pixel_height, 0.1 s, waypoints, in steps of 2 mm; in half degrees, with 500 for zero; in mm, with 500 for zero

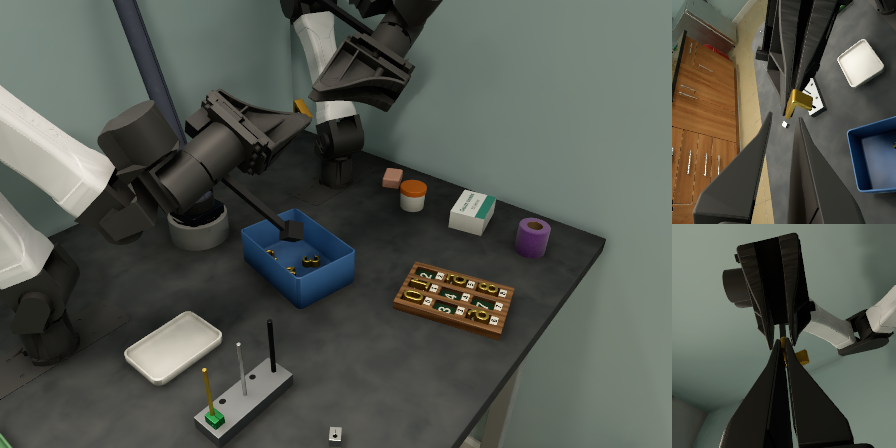R -42 287 663, 61 -30 74, -28 79 55, 4. L -22 256 705, -46 39 -79, -27 79 55, 19. Camera 1358, 0 55 83, 100 0 0

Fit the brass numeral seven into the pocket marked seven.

R301122536500500500496 L314098545501499499500
